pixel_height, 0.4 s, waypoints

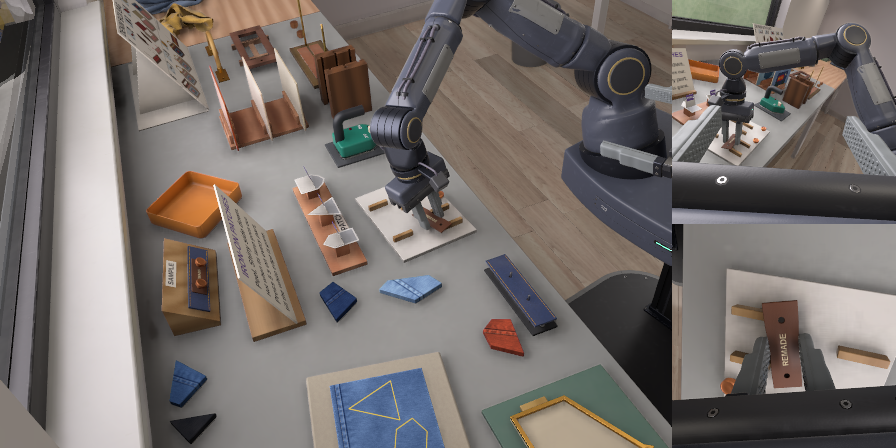R 79 799 888, 24 97 4, -78 21 -59, 26. L 344 508 721, -69 7 72, 69 -24 69, 110. Camera 826, -9 66 74, 99 13 0

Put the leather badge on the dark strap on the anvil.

R430208049500500500499 L632120318
